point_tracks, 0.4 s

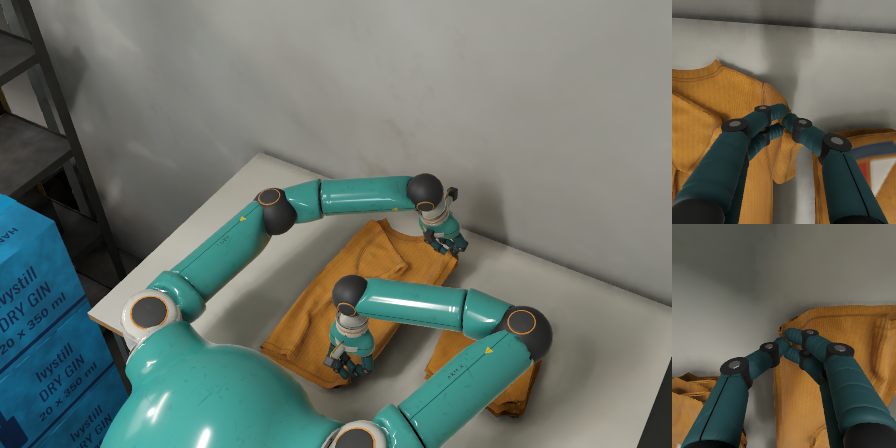R 32 290 1512, 2 70 71, -85 -36 38, 0, tips 0 -2 145, 12 9 147, -12 6 146. L 250 53 1676, 33 49 81, 80 30 -51, 0, tips 0 7 146, 12 -5 148, -12 -5 146. Camera 1327, -5 -72 -70
0: (351.3, 333.4, 1.427)
1: (355.7, 372.2, 1.508)
2: (347.0, 367.8, 1.516)
3: (0.000, -0.002, 0.145)
4: (0.012, 0.009, 0.147)
5: (-0.012, 0.006, 0.146)
10: (437.1, 220.0, 1.579)
11: (453.4, 248.5, 1.671)
12: (445.3, 245.6, 1.681)
13: (0.000, 0.007, 0.146)
14: (0.012, -0.005, 0.148)
15: (-0.012, -0.005, 0.146)

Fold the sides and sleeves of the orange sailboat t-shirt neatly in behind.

0: (342.0, 328.7, 1.430)
1: (348.8, 368.3, 1.510)
2: (340.1, 364.3, 1.518)
3: (0.000, 0.027, 0.125)
4: (0.012, -0.017, 0.134)
5: (-0.012, -0.016, 0.134)
10: (418.8, 210.3, 1.589)
11: (439.0, 239.0, 1.677)
12: (430.9, 236.9, 1.688)
13: (0.000, -0.025, 0.125)
14: (0.012, 0.024, 0.132)
15: (-0.012, 0.017, 0.133)
